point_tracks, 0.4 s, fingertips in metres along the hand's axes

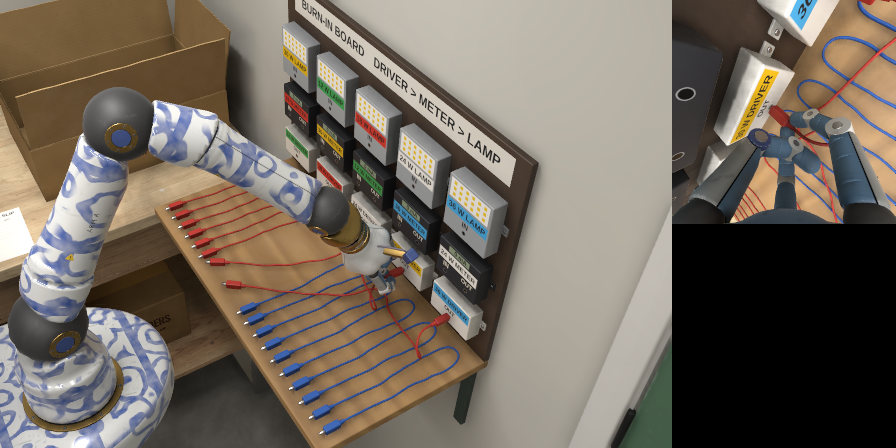R 97 85 1347, 45 42 79, -72 69 4, 20, tips 0 28 101, 11 10 144, -7 9 144. Base. Camera 1053, 2 -73 -68
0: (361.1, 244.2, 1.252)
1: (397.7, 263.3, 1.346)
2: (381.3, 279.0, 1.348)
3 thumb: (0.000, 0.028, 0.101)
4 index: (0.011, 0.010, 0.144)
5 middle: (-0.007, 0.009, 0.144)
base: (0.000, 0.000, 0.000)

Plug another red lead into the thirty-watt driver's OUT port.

0: (364.1, 243.4, 1.255)
1: (397.8, 265.1, 1.349)
2: (387.6, 275.0, 1.350)
3 thumb: (0.000, 0.028, 0.099)
4 index: (0.000, -0.001, 0.137)
5 middle: (0.002, 0.000, 0.138)
